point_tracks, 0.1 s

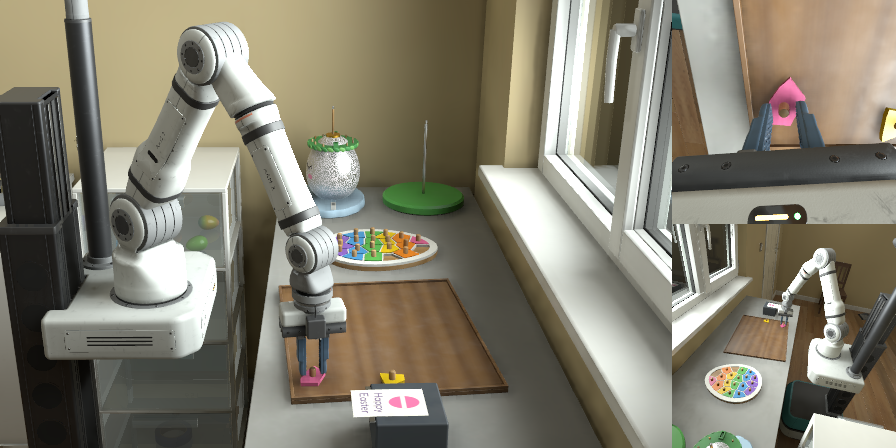R -41 251 1530, 0 93 36, 98 -6 18, 25. Camera 809, 0 -94 -35
0: (311.3, 304.0, 1.488)
1: (299.1, 366.4, 1.526)
2: (324.1, 364.0, 1.534)

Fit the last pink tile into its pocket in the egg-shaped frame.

0: (311.2, 305.5, 1.489)
1: (299.1, 367.9, 1.527)
2: (324.1, 365.5, 1.535)
